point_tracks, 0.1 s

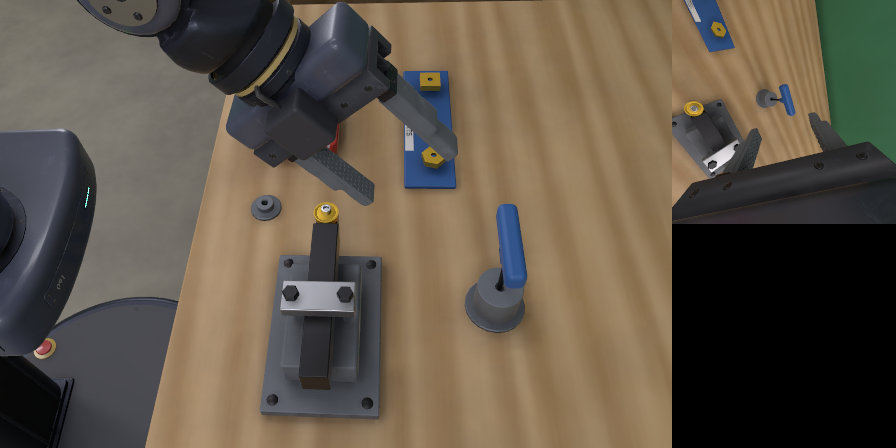R 48 -44 455, 70 48 52, 70 -39 -60, 70. Base. Camera 559, -6 -57 -82
0: (278.4, 66.7, 0.393)
1: (354.8, 189.5, 0.482)
2: (446.7, 136.4, 0.429)
base: (0.000, 0.000, 0.000)

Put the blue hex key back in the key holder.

0: (275.9, 65.6, 0.392)
1: (353.1, 188.7, 0.481)
2: (444.8, 135.3, 0.428)
